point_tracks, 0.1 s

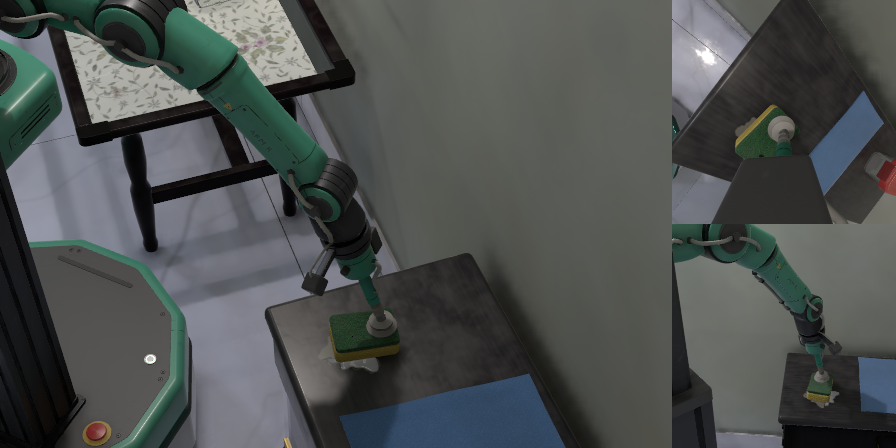R 72 153 1626, 31 72 62, 85 9 -52, 40. Camera 1870, 0 -67 -75
0: (360.6, 270.8, 1.551)
1: (366.9, 325.3, 1.641)
2: (402.9, 331.1, 1.610)

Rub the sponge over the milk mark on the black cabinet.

0: (344.4, 276.9, 1.544)
1: (351.8, 332.0, 1.633)
2: (387.7, 337.7, 1.602)
